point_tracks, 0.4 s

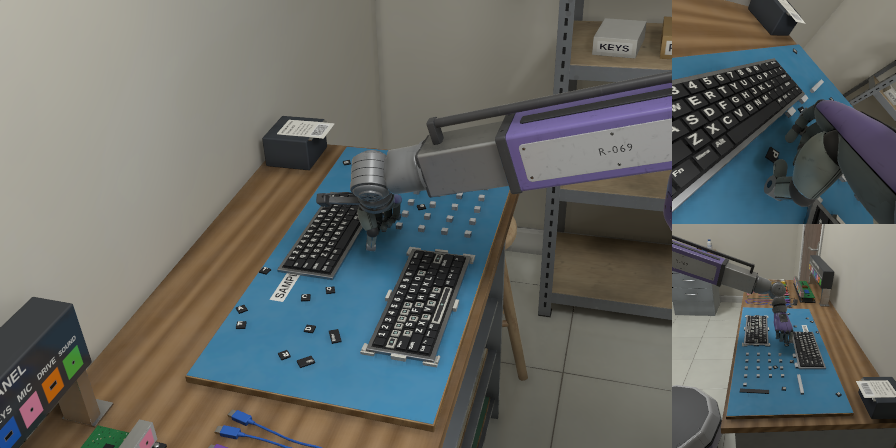R 69 31 1506, 8 84 53, 9 -54 84, 11, tips 17 27 104, 18 69 105, 6 36 86, -8 31 78, -18 32 70. Base. Camera 872, -8 -84 -54
0: (368.1, 183.8, 1.442)
1: (371.4, 243.8, 1.493)
2: (372.3, 234.7, 1.519)
3: (0.017, 0.027, 0.104)
4: (0.018, 0.069, 0.105)
5: (0.006, 0.036, 0.086)
6: (-0.008, 0.031, 0.078)
7: (-0.018, 0.032, 0.070)
base: (0.000, 0.000, 0.000)

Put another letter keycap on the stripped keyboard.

0: (367.4, 193.5, 1.453)
1: (370.8, 251.6, 1.508)
2: (371.4, 244.7, 1.527)
3: (0.017, 0.031, 0.104)
4: (0.018, 0.062, 0.105)
6: (-0.008, 0.031, 0.077)
7: (-0.018, 0.033, 0.071)
